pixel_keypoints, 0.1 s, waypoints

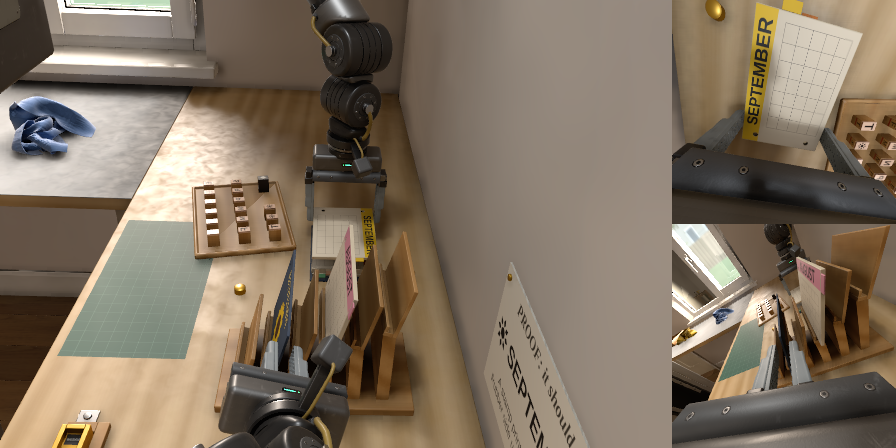R -56 143 654, -9 -28 96, 96 25 16, 16. L 13 -18 1056, -4 84 54, -100 -3 -3, 104. Base. Camera 602, 4 -84 -54

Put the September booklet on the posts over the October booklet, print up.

R449785514432684512463695511 L510394503475485502538488503 B500500500
